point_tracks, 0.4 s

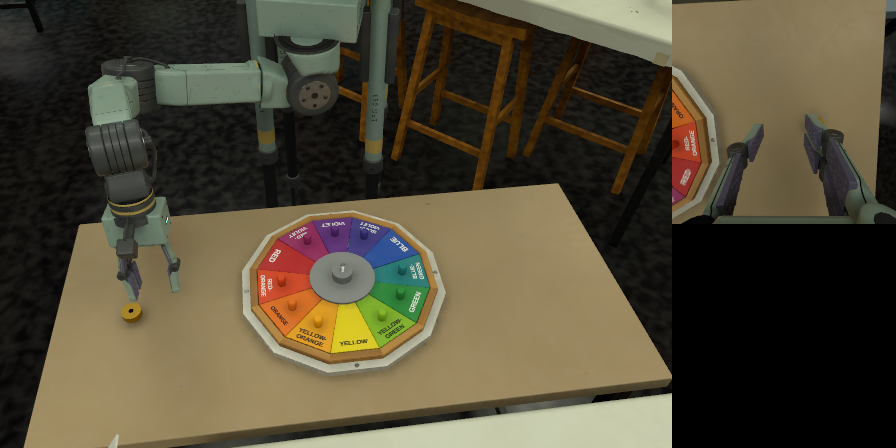R -292 94 930, 2 80 59, -100 6 -5, 52. Base. Camera 830, 0 -70 -72
0: (137.0, 221.1, 0.859)
1: (175.9, 279.9, 0.932)
2: (130.7, 282.8, 0.929)
base: (0.000, 0.000, 0.000)

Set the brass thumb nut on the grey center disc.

0: (104.4, 239.0, 0.861)
1: (147.4, 286.8, 0.950)
2: (102.3, 292.1, 0.942)
